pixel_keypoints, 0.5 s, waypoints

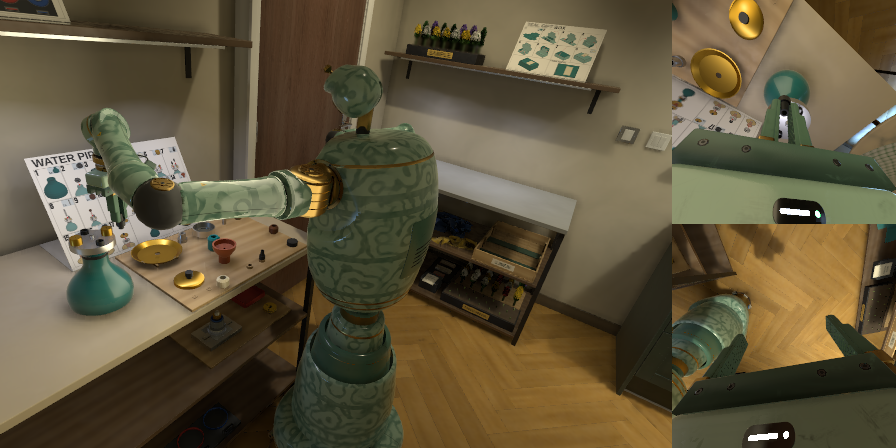R 254 -178 1654, -13 89 44, 54 -31 78, 110. L -525 -21 931, -12 88 45, -23 42 -88, 12. Base. Camera 716, 13 -89 -44

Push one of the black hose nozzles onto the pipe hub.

R563397500 L253427476258501482264495471 B500499500
